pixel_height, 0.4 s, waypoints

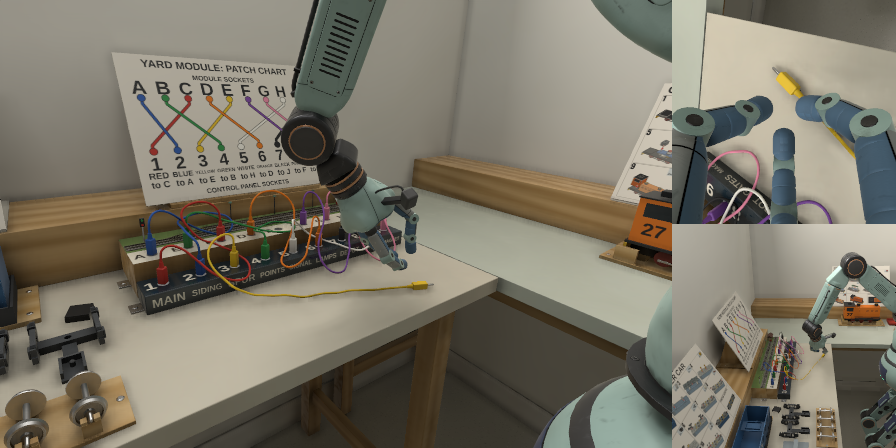R 116 256 599, 59 79 18, -75 62 -23, 21, tips 0 -18 146, 16 9 147, -16 9 147. Base. Camera 326, 1 33 94, 100 -4 0

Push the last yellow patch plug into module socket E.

R415269038500505500501i500501500m499500500 B500500500
